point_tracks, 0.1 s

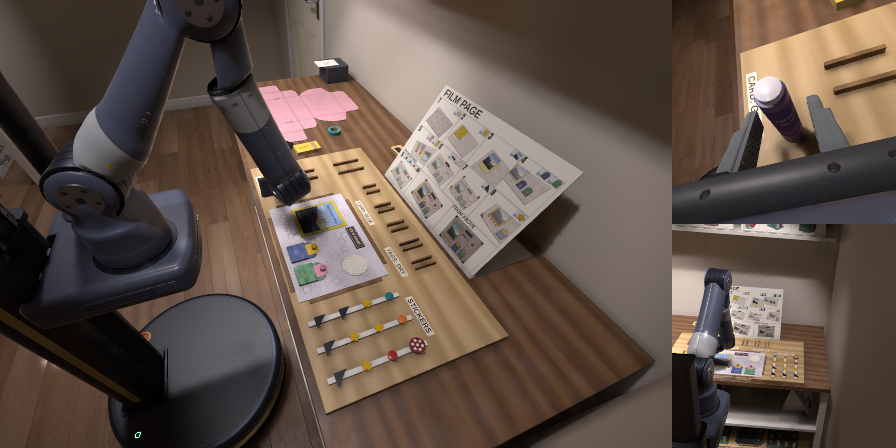R -161 -116 851, -30 -16 94, 94 -24 25, 45. Base. Camera 594, 1 -70 -72
0: (282.7, 182.7, 0.738)
1: (265.2, 183.6, 0.842)
2: (288.3, 178.7, 0.859)
base: (0.000, 0.000, 0.000)

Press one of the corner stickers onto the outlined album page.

0: (282.8, 182.9, 0.736)
1: (265.2, 183.8, 0.841)
2: (288.3, 178.9, 0.857)
